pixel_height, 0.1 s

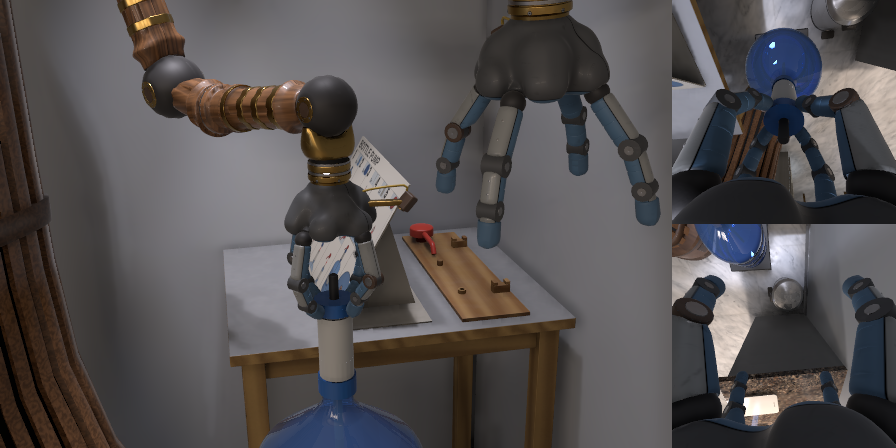R 203 220 732, 6 100 6, 78 -1 -62, 195, tips 0 -110 179, 109 0 179, 0 109 179, -109 0 179. L -18 445 976, 0 100 0, 75 0 -66, 52, tips 0 35 178, 36 1 178, 0 -36 178, -36 0 178. Base. Camera 605, -1 32 95, 100 3 0

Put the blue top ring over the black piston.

R537192385i500500500m500500500r500500500 L333299159500499500485t500492497i489500496m500511496r511500496 B500500500
